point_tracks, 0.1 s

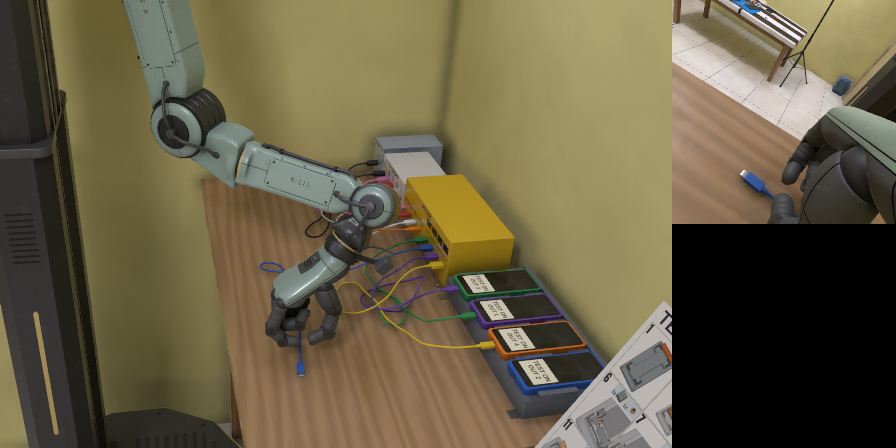R -54 199 1275, -1 92 40, -98 8 -20, 3, tips 23 41 129, 24 73 131, 8 53 89, -13 48 79. Base. Camera 830, 5 -87 -49
0: (301.5, 279.0, 1.227)
1: (309.3, 342.9, 1.277)
2: (295.4, 344.4, 1.273)
3: (0.023, 0.041, 0.129)
4: (0.024, 0.073, 0.131)
5: (0.008, 0.053, 0.089)
6: (-0.013, 0.048, 0.079)
base: (0.000, 0.000, 0.000)

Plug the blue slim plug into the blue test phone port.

0: (299.5, 288.4, 1.229)
1: (307.4, 351.8, 1.279)
2: (293.5, 353.4, 1.274)
3: (0.022, 0.041, 0.129)
4: (0.024, 0.073, 0.130)
